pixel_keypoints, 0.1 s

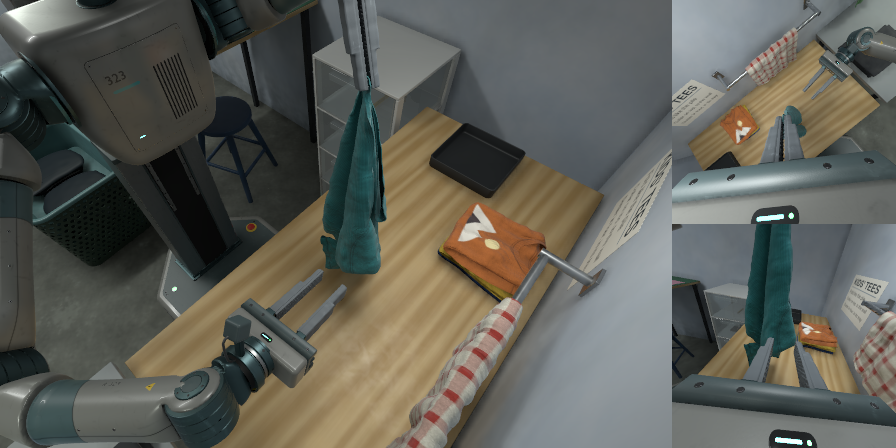R -14 105 619, 57 -45 69, 80 49 -34, 38. L 39 -186 464, 18 83 53, -95 28 -12, 4. Base. Camera 1608, 0 -57 -82

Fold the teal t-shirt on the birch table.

R454662482482576487511601490 L511125504515282509537276500 B500500500
